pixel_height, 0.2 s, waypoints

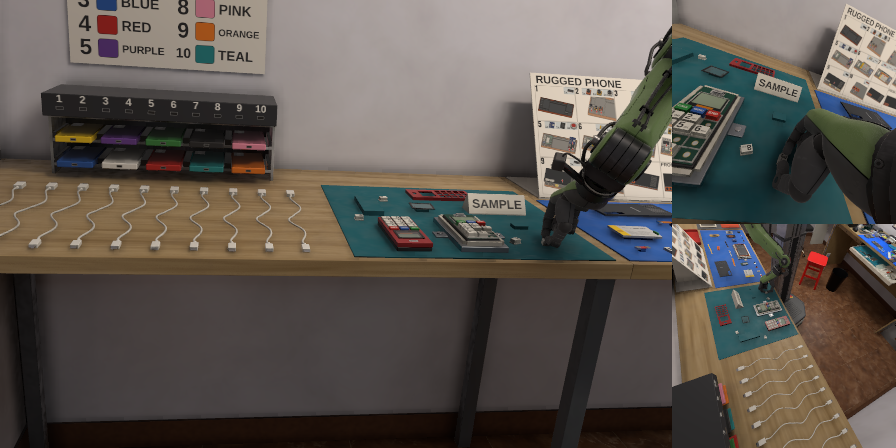R 398 355 1050, -22 98 4, 13 -1 99, 3, tips 18 33 106, 18 59 108, 6 44 70, -10 40 62. Base. Camera 355, 2 31 95, 100 -7 0

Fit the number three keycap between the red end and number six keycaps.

R547235016500500500497t500503499i501496498m500500497r500501497 B500500500
